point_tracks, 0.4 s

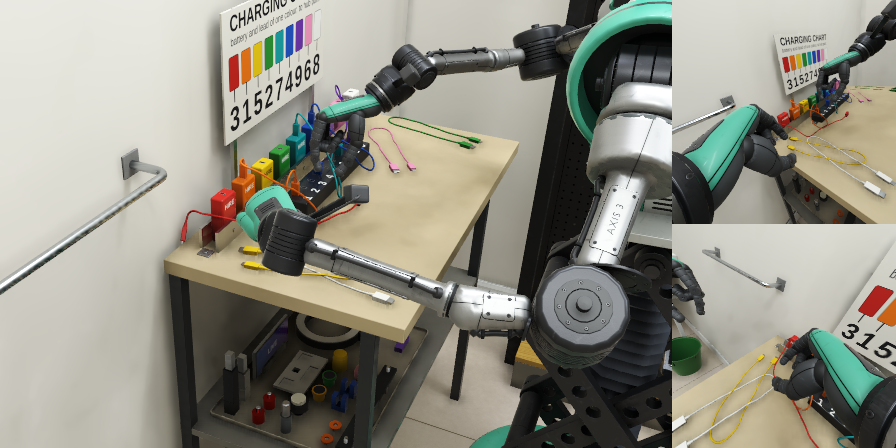R -11 -97 1341, -22 97 9, -97 -21 -10, 12, tips 15 28 125, 15 65 125, 6 44 74, -10 40 66, -21 39 60. L -64 10 1148, 16 39 91, 52 75 -41, 14, tips 15 -27 125, 15 -68 126, 7 -43 74, -10 -41 66, -21 -39 60. Base. Camera 744, 4 -87 -50
0: (344.4, 95.0, 1.330)
1: (337.6, 167.5, 1.342)
2: (319.2, 163.3, 1.339)
3: (0.015, 0.028, 0.125)
4: (0.015, 0.065, 0.125)
5: (0.006, 0.044, 0.074)
6: (-0.010, 0.040, 0.066)
7: (-0.021, 0.039, 0.060)
10: (270.9, 195.3, 1.039)
11: (296.2, 239.1, 1.141)
12: (284.5, 221.3, 1.155)
13: (0.015, -0.027, 0.125)
14: (0.015, -0.068, 0.126)
15: (0.007, -0.043, 0.074)
16: (-0.010, -0.041, 0.066)
17: (-0.021, -0.039, 0.060)
base: (0.000, 0.000, 0.000)

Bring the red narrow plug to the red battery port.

0: (322.8, 100.4, 1.300)
1: (321.8, 172.1, 1.340)
2: (303.4, 170.6, 1.331)
3: (0.014, 0.028, 0.125)
4: (0.014, 0.066, 0.126)
7: (-0.021, 0.039, 0.061)
10: (271.0, 195.3, 1.039)
11: (296.2, 239.0, 1.141)
12: (284.6, 221.3, 1.155)
14: (0.015, -0.067, 0.126)
